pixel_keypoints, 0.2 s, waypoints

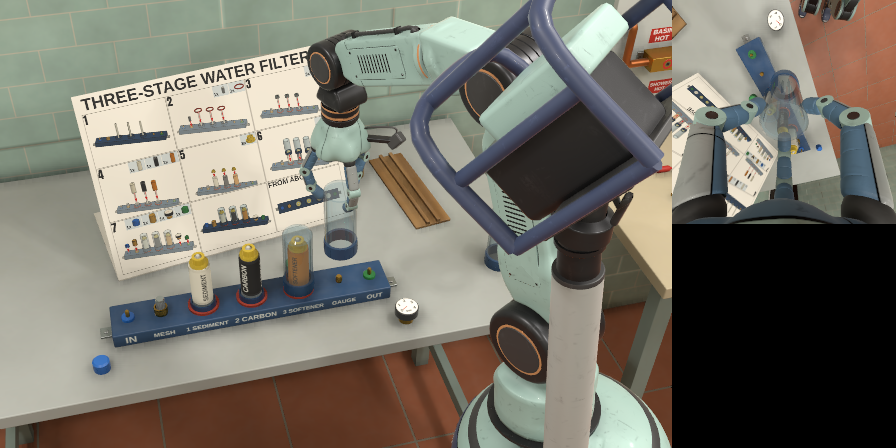R 8 -51 1534, 1 76 65, -63 51 -59, 48, tips 0 -31 146, 27 16 146, -29 17 146. Base. Camera 1266, 1 -76 -65

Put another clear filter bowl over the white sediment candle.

R467347493474424493463452494t500515495i483490493m519487492 B500500501
